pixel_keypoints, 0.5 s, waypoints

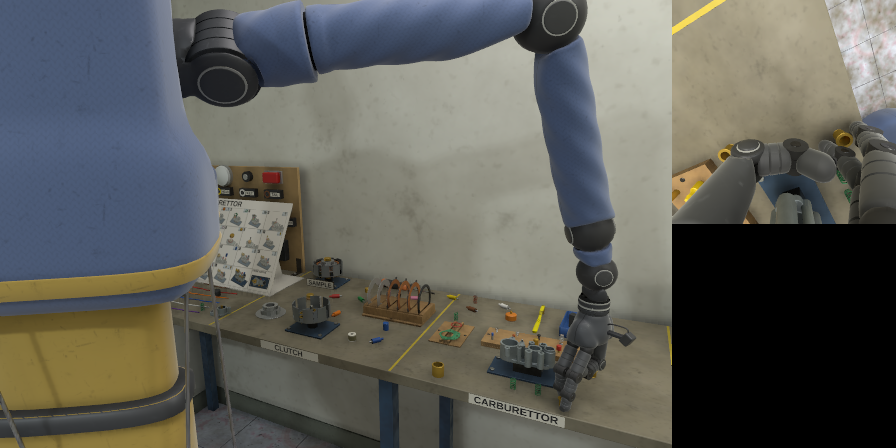R 552 354 1073, 5 97 25, -86 17 -48, 23, tips 0 31 122, 15 95 176, -15 59 178. Base. Camera 632, -4 -97 -22

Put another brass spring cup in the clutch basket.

R753663499754733498744741501t500501504i500500500m500500500 B500500500
